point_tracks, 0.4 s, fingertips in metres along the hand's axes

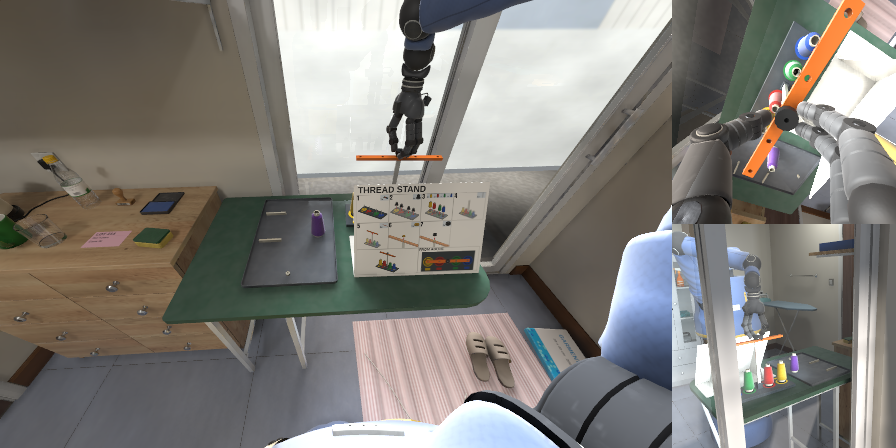R 218 -256 768, 0 74 68, 43 61 -67, 32, tips 0 -28 177, 15 26 178, -15 27 178. Base. Camera 638, 0 -73 -68
0: (406.2, 110.7, 0.687)
1: (394.2, 145.5, 0.785)
2: (403.5, 151.3, 0.751)
3 thumb: (0.000, -0.028, 0.177)
4 index: (0.015, 0.026, 0.178)
5 middle: (-0.015, 0.027, 0.178)
base: (0.000, 0.000, 0.000)

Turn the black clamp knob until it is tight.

0: (406.0, 111.0, 0.686)
1: (391.0, 147.6, 0.773)
2: (406.3, 149.7, 0.760)
3 thumb: (0.000, -0.028, 0.176)
